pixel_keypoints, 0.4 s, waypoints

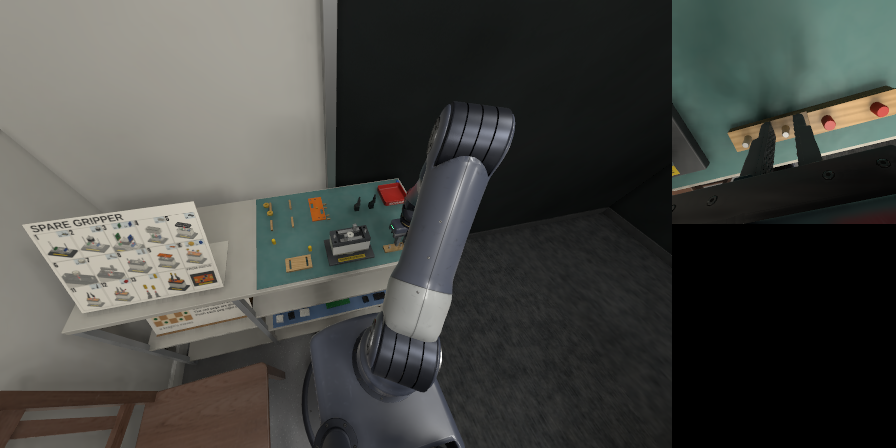R 243 67 840, -1 61 79, 98 -16 14, 23. Base. Head -13 52. Camera 733, 1 -62 -79

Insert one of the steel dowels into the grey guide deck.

R572495500561526502566525498 B500500500
